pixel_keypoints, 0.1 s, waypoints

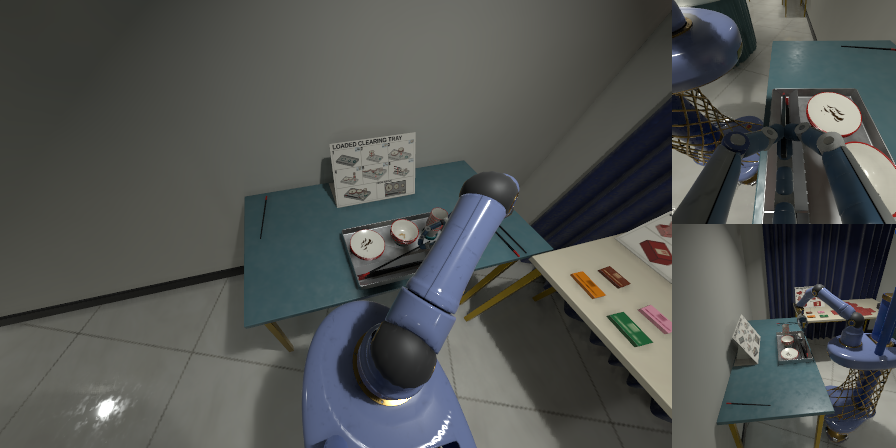R 297 70 763, -83 48 27, 4 -43 90, 2, tips 0 -8 147, 7 4 146, -9 6 146. Base. Camera 1602, 0 -63 -78

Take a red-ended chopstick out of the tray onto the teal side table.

R621501490586528496585526484t500507497i494497496m507493495 B500500500
